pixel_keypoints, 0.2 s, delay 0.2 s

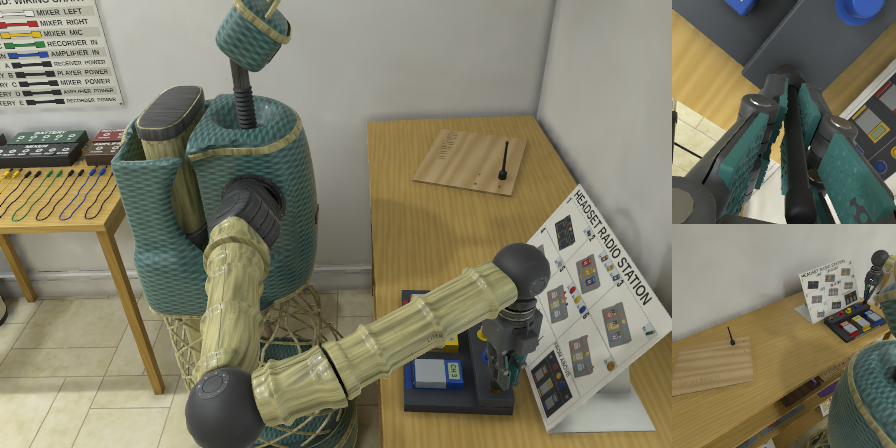R 297 261 992, 6 82 57, 94 -24 25, 8. Base. Camera 901, -5 -82 -57

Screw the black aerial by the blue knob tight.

R667644502654715509665720493 B500500500
